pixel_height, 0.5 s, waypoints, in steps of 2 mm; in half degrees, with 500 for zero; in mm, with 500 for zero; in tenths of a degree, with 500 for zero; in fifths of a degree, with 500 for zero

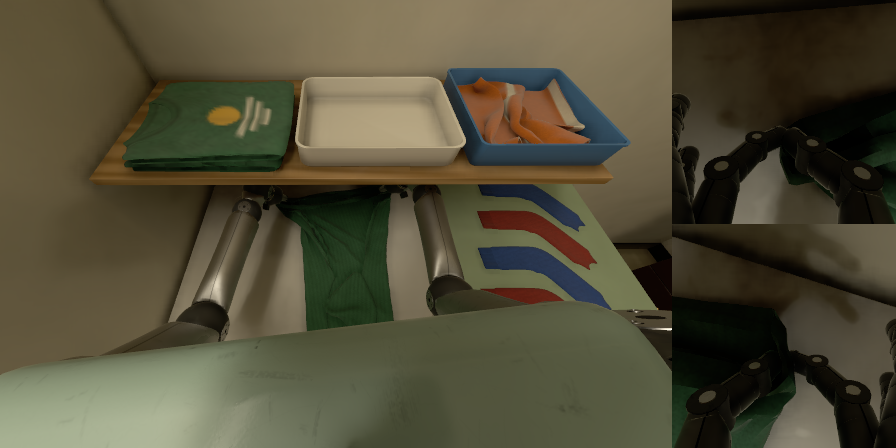R 204 707 591, -10 86 50, 93 -10 35, 0, tips 0 -9 146, 23 83 143, 0 7 148, -23 85 142. L -228 703 538, -4 86 51, 99 11 -10, 0, tips 0 7 144, 23 -78 145, 0 -4 148, -23 -78 146. Base. Head -6 59. Camera 1512, 0 86 52, 100 0 0

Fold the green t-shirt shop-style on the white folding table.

R389182416509501503500t500535476i500496502m500452460r500494502 L272195417510497499501t500486494i500500499m500527484r500501500 B500500500
